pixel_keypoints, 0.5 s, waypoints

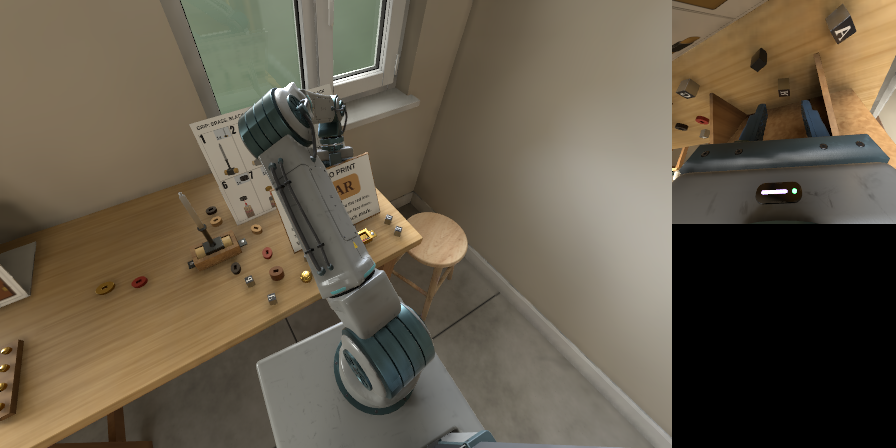R 2 -104 829, 10 93 36, 98 -15 13, 46. Camera 667, 0 -61 -79

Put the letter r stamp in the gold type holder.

R496391506491453505509449502
